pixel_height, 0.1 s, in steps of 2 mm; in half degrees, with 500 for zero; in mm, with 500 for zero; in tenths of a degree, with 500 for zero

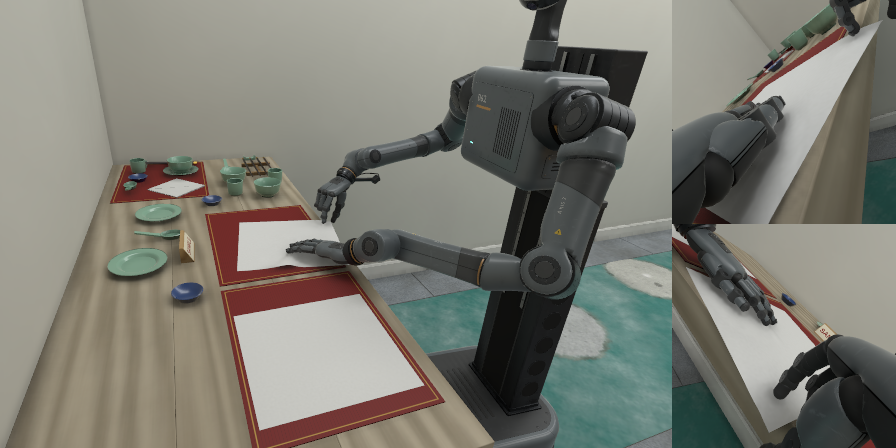R -1 531 1183, -20 95 -25, -61 -32 -73, 26, tips 17 18 124, 26 76 125, 6 44 75, -13 40 67. L -10 582 941, -29 94 20, 77 35 -53, 28, tips 58 -103 74, 33 -142 97, 6 -153 101, -22 -144 97. Base. Camera 1319, 2 42 91, 100 -5 0

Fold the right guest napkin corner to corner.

R326218393488500511497t500504499i500495499m500499499r500500499 L321272368499500499498t500500500i500499500m500504504r500500501 B500500500
